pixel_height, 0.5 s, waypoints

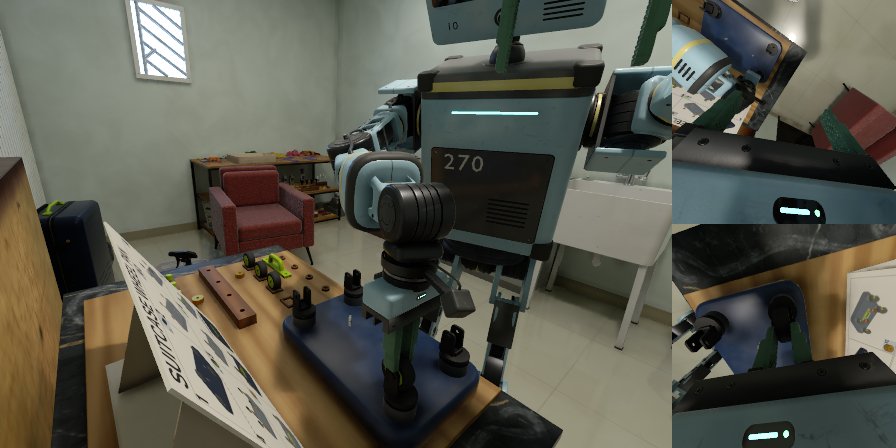R 96 307 357, 0 100 0, -79 0 -61, 19. L 242 -74 370, 0 100 0, 83 0 -56, 110. Base. Camera 439, 1 31 95, 100 -3 0

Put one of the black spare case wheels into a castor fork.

R398355132500500500515 L565055513
